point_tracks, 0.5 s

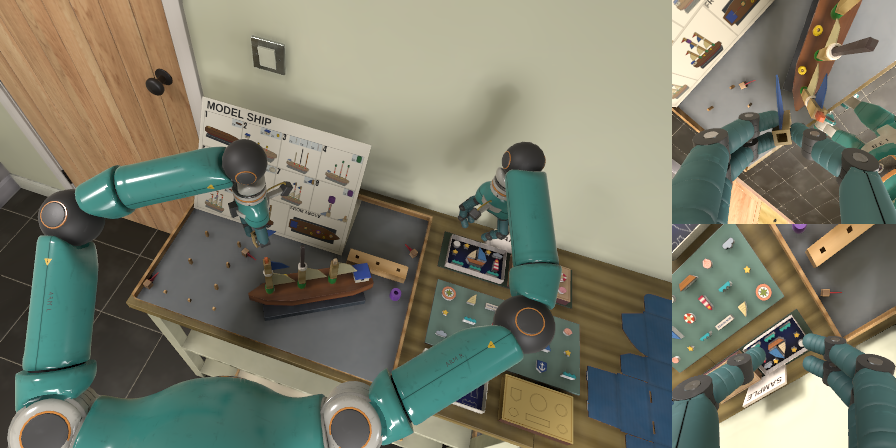R 330 9 978, -8 54 84, -64 -68 37, 34, tips 0 -26 145, 12 25 146, -12 25 146. L -166 21 877, -8 52 85, 47 77 -43, 8, tips 0 13 145, 12 -11 146, -12 -13 147. Base. Camera 1839, 8 -55 -83
0: (497.5, 196.6, 0.878)
1: (485.4, 235.0, 0.968)
2: (467.8, 219.3, 0.988)
3: (0.000, -0.026, 0.145)
4: (0.012, 0.025, 0.146)
5: (-0.012, 0.025, 0.146)
10: (250.5, 200.8, 0.775)
11: (258.5, 238.5, 0.871)
12: (253.2, 228.1, 0.883)
13: (0.000, 0.013, 0.145)
14: (0.012, -0.011, 0.146)
15: (-0.012, -0.013, 0.147)
base: (0.000, 0.000, 0.000)

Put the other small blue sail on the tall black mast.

0: (497.5, 196.6, 0.878)
1: (485.3, 234.9, 0.968)
2: (467.8, 219.3, 0.988)
4: (0.012, 0.025, 0.147)
10: (285.6, 194.2, 0.736)
11: (287.3, 232.6, 0.834)
12: (286.7, 224.0, 0.844)
13: (0.000, 0.004, 0.141)
14: (0.012, -0.005, 0.144)
15: (-0.012, -0.004, 0.143)
